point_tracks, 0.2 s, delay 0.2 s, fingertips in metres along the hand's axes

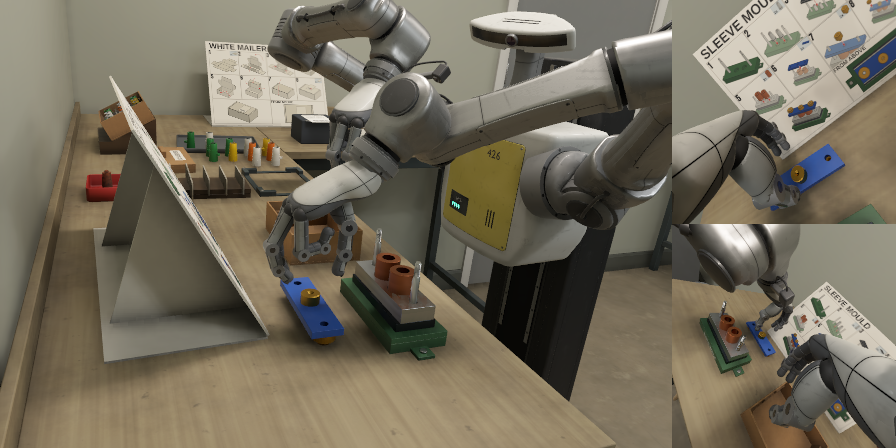R 35 -82 906, -8 93 35, -63 22 -75, 42, tips 14 21 134, 26 80 135, 7 80 135, -11 43 71. L -31 55 734, -8 93 35, 93 -5 35, 54, tips 13 -15 134, 26 -85 135, 7 -86 136, -11 -43 71. Base. Camera 388, 8 -93 -35
0: (364.3, 95.7, 0.864)
1: (368.3, 168.6, 0.929)
2: (345.0, 174.6, 0.883)
3 thumb: (0.014, 0.021, 0.134)
4 index: (0.026, 0.080, 0.135)
5 middle: (0.007, 0.080, 0.135)
6 ring: (-0.011, 0.043, 0.071)
10: (317.1, 176.5, 0.692)
11: (337.3, 263.4, 0.747)
12: (283.2, 267.8, 0.721)
13 thumb: (0.013, -0.015, 0.134)
14 index: (0.026, -0.085, 0.135)
15 middle: (0.007, -0.086, 0.136)
16 ring: (-0.011, -0.043, 0.071)
base: (0.000, 0.000, 0.000)

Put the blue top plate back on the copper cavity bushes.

0: (364.4, 95.7, 0.864)
1: (368.3, 168.7, 0.929)
2: (345.1, 174.7, 0.883)
10: (315.3, 210.4, 0.707)
11: (333.1, 293.3, 0.761)
12: (284.5, 298.2, 0.737)
13 thumb: (0.014, -0.020, 0.134)
14 index: (0.026, -0.082, 0.135)
15 middle: (0.007, -0.082, 0.136)
16 ring: (-0.011, -0.044, 0.071)
